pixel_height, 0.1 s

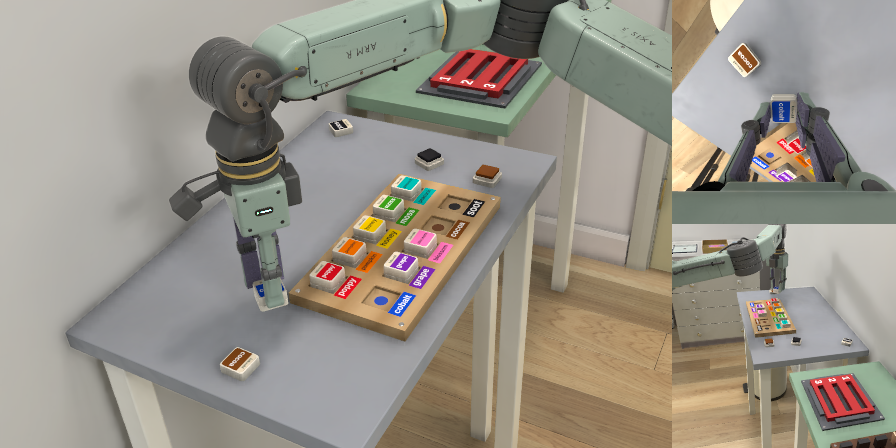R -122 560 696, 0 100 0, -33 0 94, 32. Camera 624, -5 57 82, 100 8 0

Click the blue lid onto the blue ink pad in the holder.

R293268075500482499491
